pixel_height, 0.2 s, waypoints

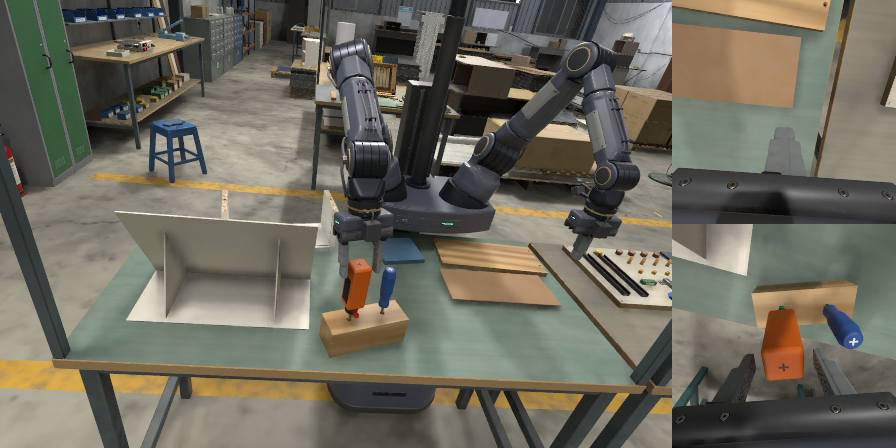R 101 464 644, 6 98 -18, 93 1 38, 64. L 695 503 847, 0 100 0, 100 0 4, 0. Base. Camera 682, 5 49 87, 99 -11 0

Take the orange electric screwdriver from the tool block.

R357281182500500500500 L576253179500500500500
